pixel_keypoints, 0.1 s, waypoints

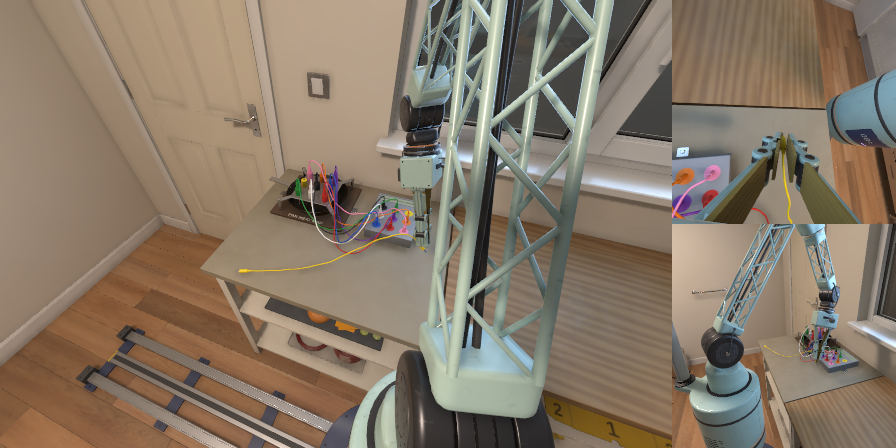R 250 40 802, 13 92 37, -50 39 -78, 11. Base. Camera 1560, 0 -71 -71

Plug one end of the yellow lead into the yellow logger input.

R595436533586491539585495549 B500500500
